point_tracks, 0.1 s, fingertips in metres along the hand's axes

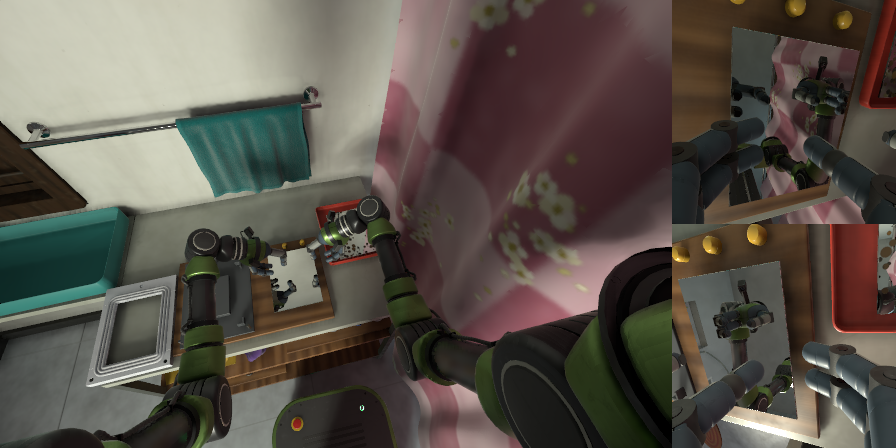R -45 98 891, -36 59 72, 91 5 41, 30, tips 0 -24 145, 12 22 146, -12 23 146. L -183 127 873, 36 44 82, 89 -42 -17, 30, tips 0 24 146, 12 -23 146, -12 -23 146. Base. Head -11 54. Camera 1662, 0 -58 -81
0: (334.4, 232.7, 0.805)
1: (313.0, 254.7, 0.881)
2: (327.9, 254.7, 0.901)
3 thumb: (0.000, -0.024, 0.145)
4 index: (0.012, 0.022, 0.146)
5 middle: (-0.012, 0.023, 0.146)
10: (251.2, 250.3, 0.774)
11: (281.9, 261.4, 0.869)
12: (267.9, 267.8, 0.877)
13 thumb: (0.000, 0.024, 0.146)
14 index: (0.012, -0.023, 0.146)
15 middle: (-0.012, -0.023, 0.146)
base: (0.000, 0.000, 0.000)
head: (-0.200, 0.949)

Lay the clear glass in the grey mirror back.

0: (327.3, 241.8, 0.803)
1: (305.8, 263.6, 0.876)
2: (320.7, 263.4, 0.898)
4 index: (0.012, 0.023, 0.146)
10: (240.6, 259.0, 0.771)
11: (273.2, 270.3, 0.862)
12: (259.1, 276.4, 0.872)
